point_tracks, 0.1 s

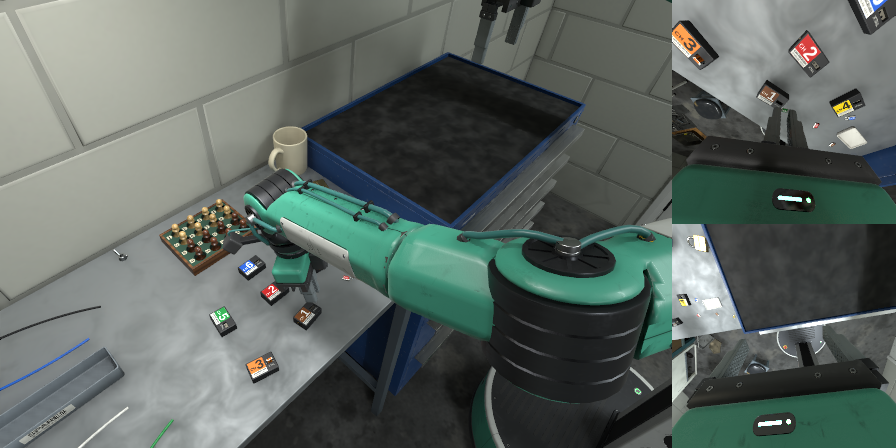R 290 -322 740, -2 69 72, 70 -50 51, 110. L -42 116 708, 18 71 68, 15 -70 69, 10. Camera 1545, 3 -69 -72
0: (518.3, -31.2, 0.654)
1: (476.5, 55.2, 0.707)
2: (512.5, 34.7, 0.773)
10: (293.0, 243.3, 0.627)
11: (312.3, 283.1, 0.719)
12: (308.9, 297.5, 0.698)

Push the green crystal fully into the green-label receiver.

0: (518.5, -31.4, 0.654)
1: (476.6, 55.0, 0.707)
2: (512.6, 34.6, 0.773)
10: (285.7, 248.2, 0.610)
11: (289.3, 287.1, 0.706)
12: (289.2, 301.6, 0.686)
